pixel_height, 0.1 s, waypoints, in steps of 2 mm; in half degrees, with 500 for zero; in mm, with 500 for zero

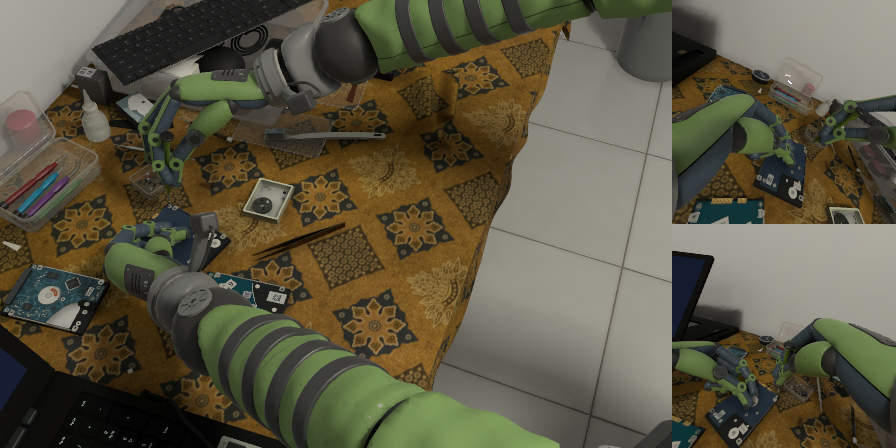R -187 648 596, -47 82 -34, -88 -41 23, 0, tips 14 38 146, 23 46 143, 5 53 145. L -191 695 543, 9 57 82, 100 -4 -8, 0, tips 15 -32 146, 22 -51 144, -1 -33 81. Camera 1453, 0 78 63, 100 0 0

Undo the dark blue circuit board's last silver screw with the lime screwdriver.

R174177401496535499500t503518497i498493497m500485492 L172235378499500502500t497502499i499500499m501500501
